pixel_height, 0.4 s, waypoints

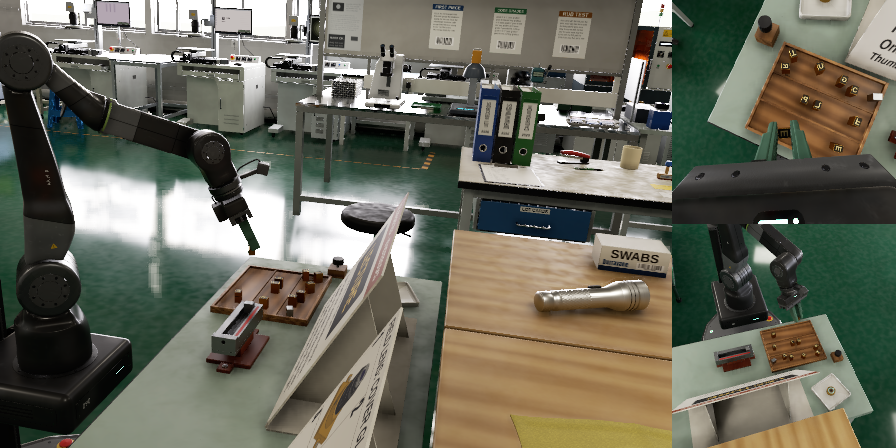R -154 476 1274, 40 91 12, 29 0 -96, 16. Camera 577, 2 32 95, 100 -6 0

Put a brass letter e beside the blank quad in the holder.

R251251111499576499496
